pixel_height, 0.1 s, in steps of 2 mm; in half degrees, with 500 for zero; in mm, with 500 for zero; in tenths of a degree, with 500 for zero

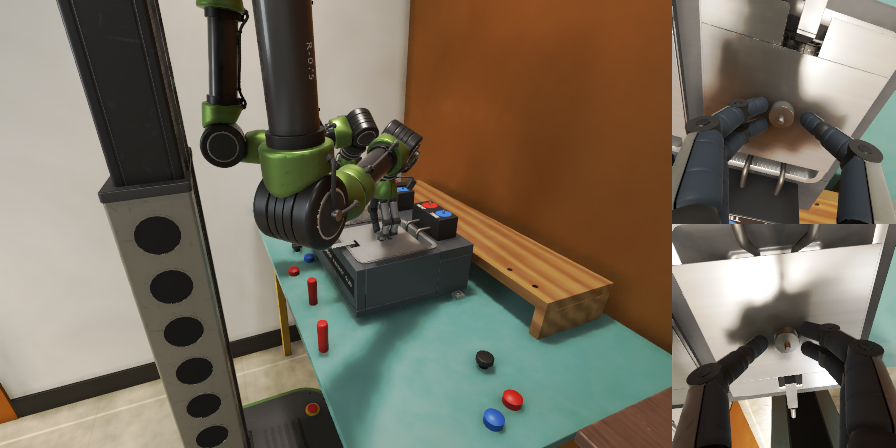R 102 395 791, 0 100 -8, 34 -7 -94, 32, tips 0 -25 146, 12 24 146, -12 25 147. L 31 395 977, 2 100 -6, -50 6 86, 33, tips 0 25 145, 12 -24 147, -12 -24 147. Base. Camera 1321, -1 43 90, 100 3 0

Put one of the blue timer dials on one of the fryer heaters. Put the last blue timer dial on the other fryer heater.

R382223472500501500505t500496500i500504500m500504500 L350197471500501499506t500505501i500496500m500495500 B500500500
